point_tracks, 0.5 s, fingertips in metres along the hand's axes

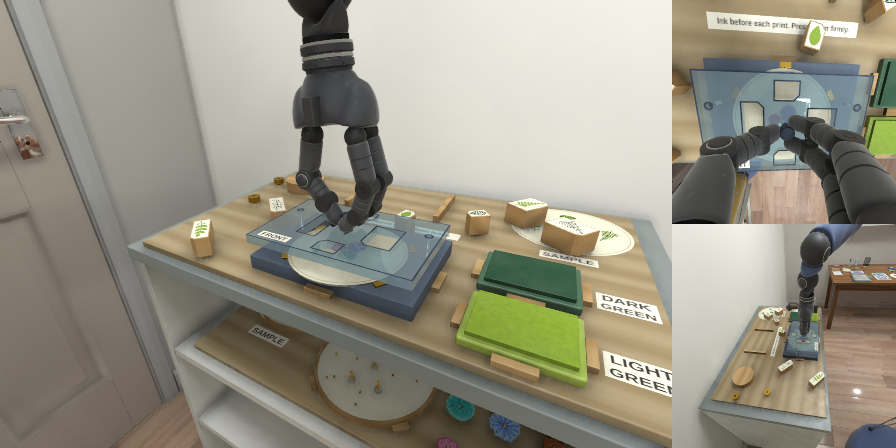R 11 -15 457, 11 91 40, 83 14 -54, 5, tips 0 -15 176, 15 14 178, -15 11 178. Camera 276, -5 -90 -43
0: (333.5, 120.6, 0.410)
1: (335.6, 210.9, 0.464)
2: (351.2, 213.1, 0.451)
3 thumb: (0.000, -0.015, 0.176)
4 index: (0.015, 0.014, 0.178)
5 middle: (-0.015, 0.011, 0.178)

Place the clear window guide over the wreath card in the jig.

0: (333.8, 131.3, 0.415)
1: (337.3, 219.5, 0.468)
2: (349.6, 221.4, 0.458)
3 thumb: (0.000, 0.003, 0.168)
4 index: (0.015, -0.003, 0.171)
5 middle: (-0.015, 0.000, 0.173)
